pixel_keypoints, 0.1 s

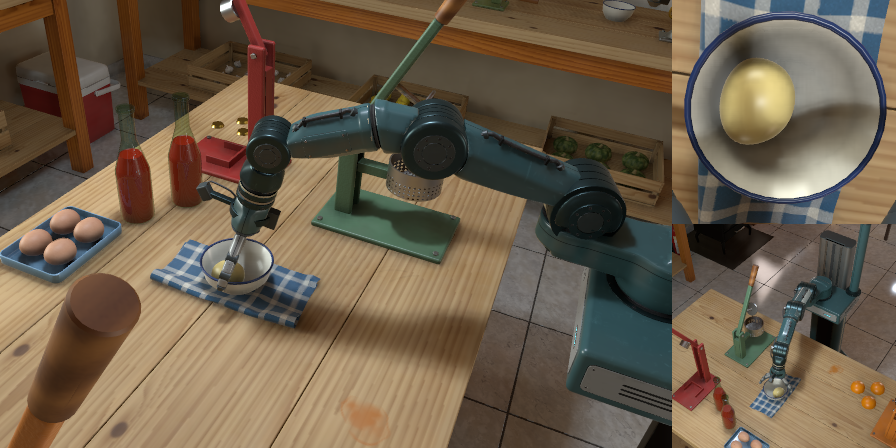R -163 54 1043, -31 74 60, 18 -57 80, 106, tips 0 -79 112, 10 78 114, -10 78 113. Camera 712, 8 -81 -58

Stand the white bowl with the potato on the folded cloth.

R423441481t500500500i500500500m500501500
